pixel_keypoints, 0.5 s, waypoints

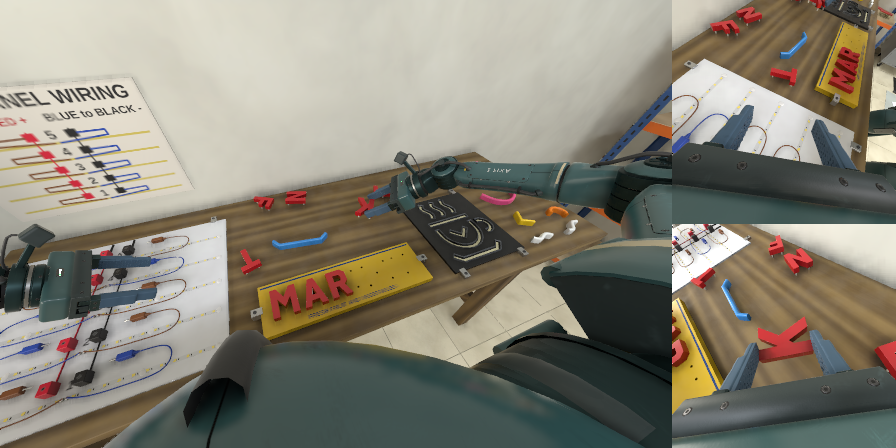R 101 -56 646, -78 31 55, 20 -70 69, 66. L -372 103 437, 64 8 76, 59 57 -56, 77. Base. Head -20 46. Camera 505, 0 -70 -72

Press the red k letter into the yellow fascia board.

R574442492533481497535455488 B500501500
